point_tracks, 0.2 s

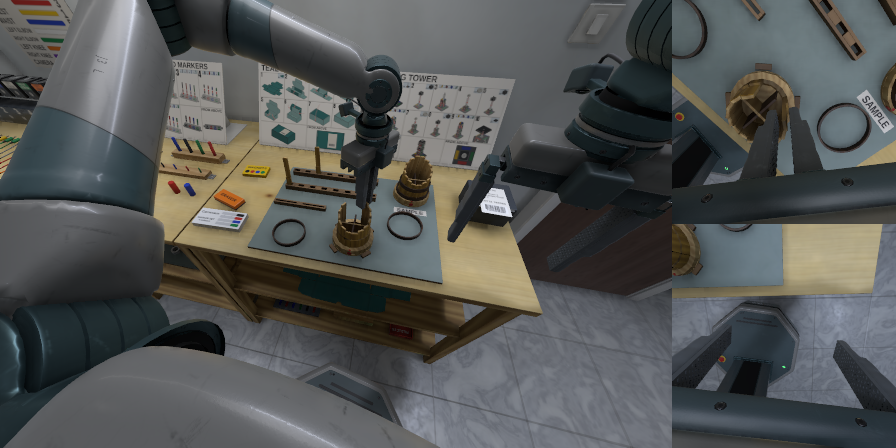R 250 32 334, 0 65 76, 93 28 -25, 128. L 71 -59 563, 0 65 76, 71 -53 45, 14. Base. Camera 520, 0 -65 -76
0: (564.9, 180.9, 0.243)
1: (450.2, 230.3, 0.353)
2: (560.6, 260.9, 0.316)
10: (368.3, 158.0, 0.472)
11: (367.5, 196.3, 0.571)
12: (358.5, 202.9, 0.555)
base: (0.000, 0.000, 0.000)

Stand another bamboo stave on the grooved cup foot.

0: (564.9, 181.0, 0.243)
1: (450.2, 230.3, 0.352)
2: (560.7, 260.9, 0.316)
10: (368.9, 155.9, 0.468)
11: (367.9, 194.8, 0.567)
12: (358.9, 201.5, 0.551)
